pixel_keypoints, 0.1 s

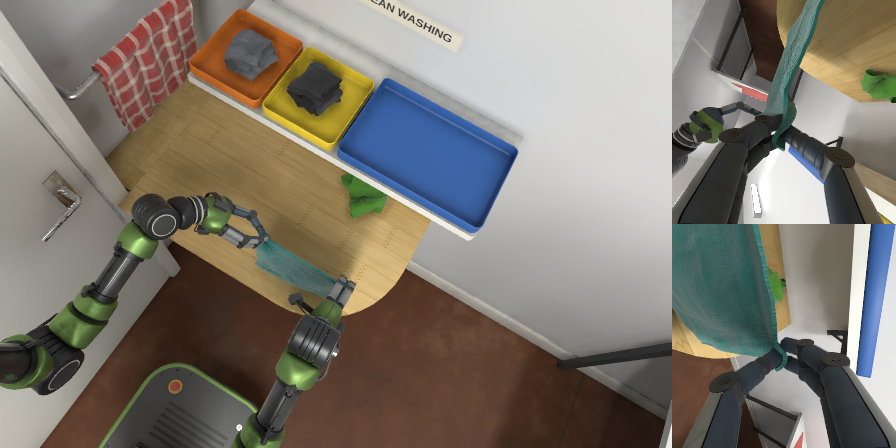R 18 138 1055, 38 -52 77, 38 -67 -64, 0, tips 0 -8 145, 12 5 148, -12 5 147. L -168 27 1075, 81 44 38, 15 -79 59, 0, tips 0 4 144, 12 -4 147, -12 -4 146. Base. Camera 1284, 11 -36 -93

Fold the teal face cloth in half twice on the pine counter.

R491633523508588523512579524t500532480i500474484m500475485 L384475522432505523429516523t500472481i500525485m500523487 B500500500
